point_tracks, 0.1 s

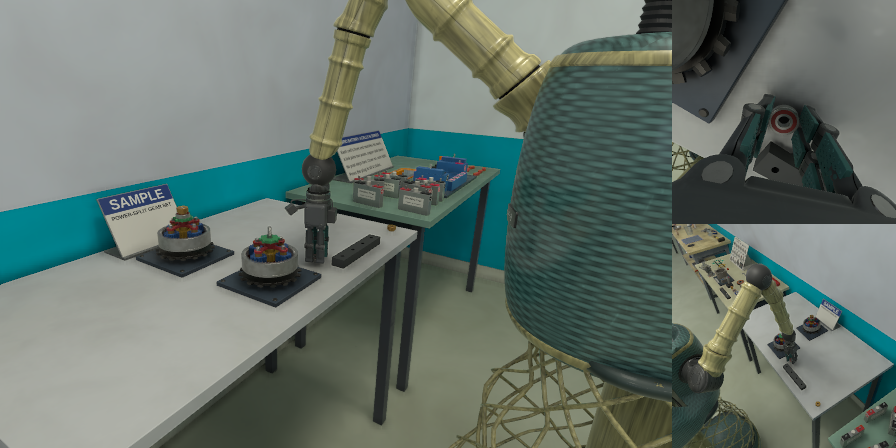R -52 79 1157, -4 94 33, 18 -32 93, 34. Base. Camera 483, 3 -94 -33
0: (316.9, 209.8, 1.117)
1: (313.5, 255.7, 1.132)
2: (317.9, 248.2, 1.182)
base: (0.000, 0.000, 0.000)

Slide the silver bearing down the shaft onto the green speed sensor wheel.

0: (316.4, 198.7, 1.105)
1: (314.5, 243.0, 1.135)
2: (316.2, 240.3, 1.154)
